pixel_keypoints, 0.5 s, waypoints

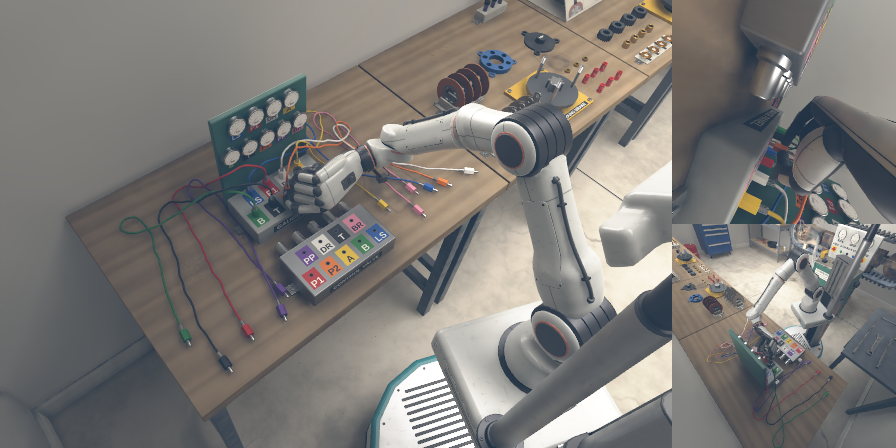R -125 -88 1251, -94 -7 34, -25 81 -53, 1, tips 25 49 154, 26 80 156, 9 64 88, -15 62 79, -31 60 72. Base. Camera 1059, 5 -57 -82

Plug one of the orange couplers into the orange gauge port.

R495452506450444504447451507t503521489i504480487m500500500r500499500l501500500 B500500500
